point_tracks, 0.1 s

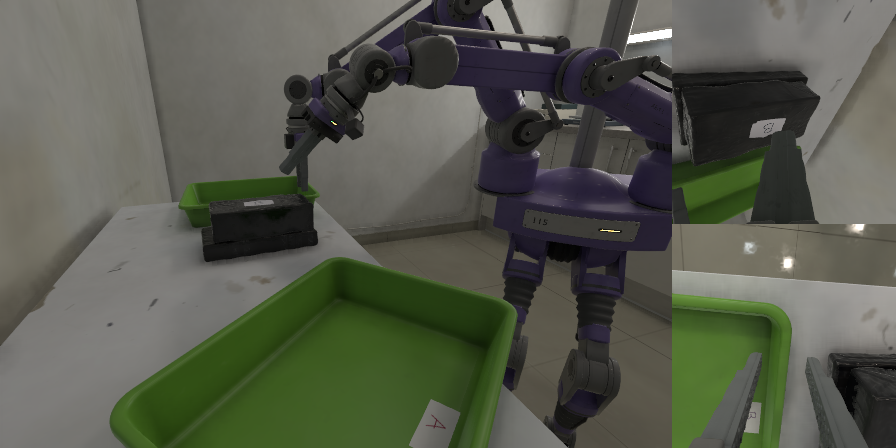R -91 -107 920, 1 94 34, 30 32 -90, 42. L -97 -112 670, -66 66 35, -63 -25 -74, 0. Camera 313, -1 -94 -34
0: (299.7, 138.2, 0.879)
1: (299.2, 181.2, 0.948)
2: (304.1, 186.2, 0.892)
10: (325.9, 119.4, 0.629)
11: (282.2, 164.2, 0.663)
12: (289.7, 167.9, 0.678)

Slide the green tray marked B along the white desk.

0: (300.1, 145.7, 0.886)
1: (299.4, 187.9, 0.954)
2: (304.4, 193.2, 0.899)
10: (325.8, 119.4, 0.629)
11: (282.2, 164.2, 0.663)
12: (289.7, 168.0, 0.678)
